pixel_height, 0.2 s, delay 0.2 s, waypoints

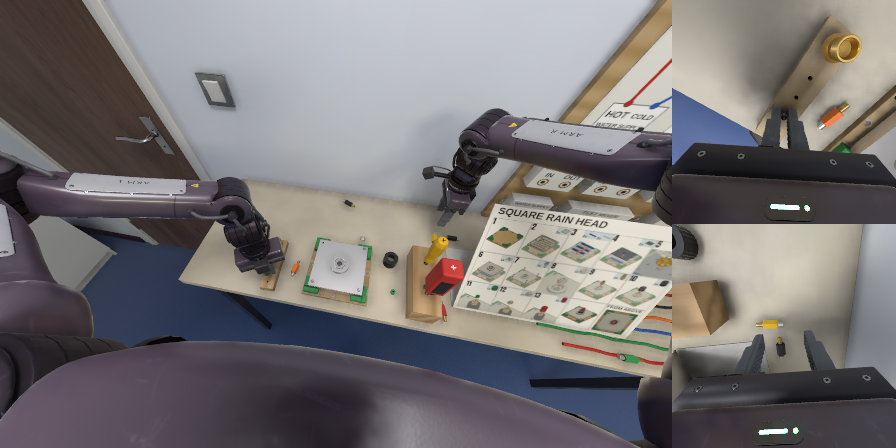R 320 536 418, 0 100 0, 21 0 98, 50. L -191 599 267, 0 100 0, 94 0 33, 8. Base. Camera 636, 0 81 58, 100 0 0

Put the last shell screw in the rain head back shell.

R441214100500500500500 L267267052500500500492 B500501500
